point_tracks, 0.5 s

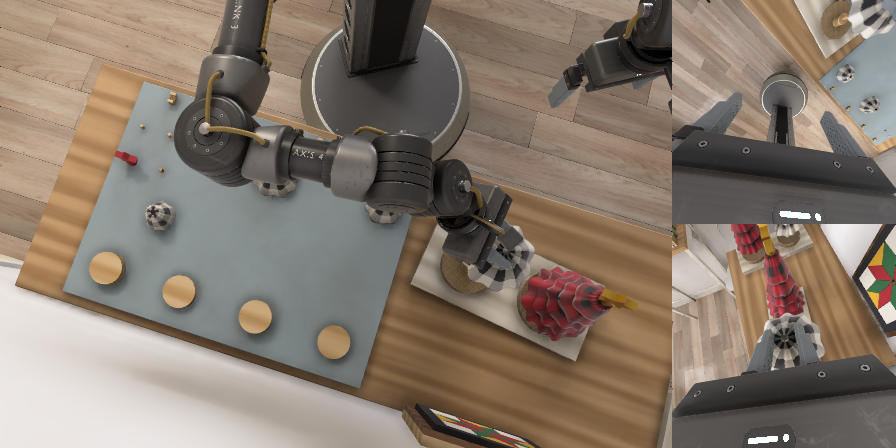R 261 40 896, 63 41 65, -43 89 -14, 29. L 362 -187 813, 0 16 99, -97 23 -4, 110. Base. Camera 1182, 0 -16 -99
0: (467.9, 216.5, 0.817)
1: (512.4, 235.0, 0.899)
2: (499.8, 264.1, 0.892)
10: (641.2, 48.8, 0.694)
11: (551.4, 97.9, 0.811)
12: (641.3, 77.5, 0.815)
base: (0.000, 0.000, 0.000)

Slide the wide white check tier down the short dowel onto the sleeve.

0: (466.3, 217.3, 0.828)
1: (509.2, 238.4, 0.909)
2: (499.2, 261.5, 0.903)
10: (641.7, 48.8, 0.694)
11: (551.8, 97.9, 0.811)
12: (641.7, 77.5, 0.815)
